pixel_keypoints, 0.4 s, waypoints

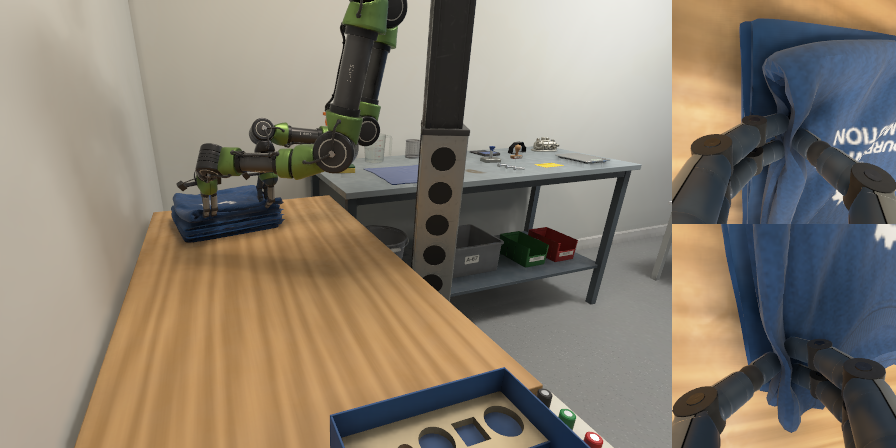R -237 -73 1307, -16 79 59, -48 -58 66, 2, tips 0 -10 145, 12 8 147, -12 9 147. L -404 -39 1216, -17 77 61, -47 -61 64, 1, tips 0 13 146, 12 -5 148, -12 -5 147. Base. Camera 1284, 0 -94 -35

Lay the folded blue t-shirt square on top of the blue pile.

R430421498429469500427466495t500522488i500480490m500481491 L369433498369479496371483501t500474486i500521489m500518491 B500500500
